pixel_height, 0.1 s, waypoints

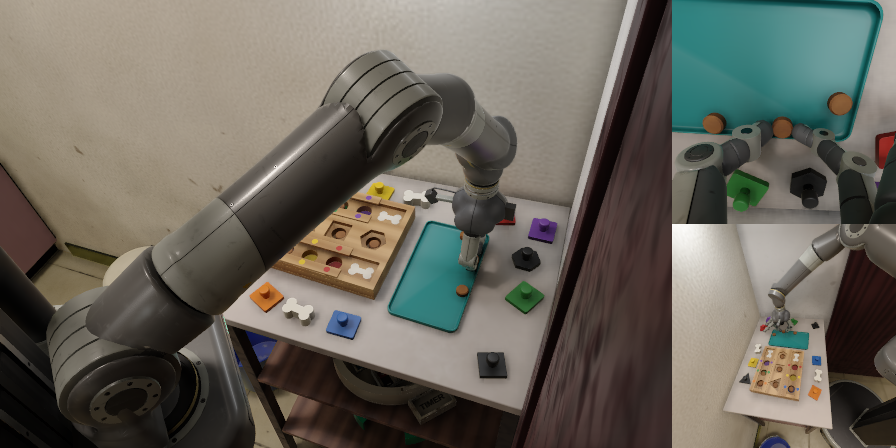R 175 883 720, -1 100 -3, 42 3 91, 20, tips 0 -24 176, 30 123 159, 0 19 178, -30 125 157. Base. Camera 914, -9 72 68, 99 12 0

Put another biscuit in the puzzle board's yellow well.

R464240071500490500484t500508497i500490509m500488496r500490507 B499500500
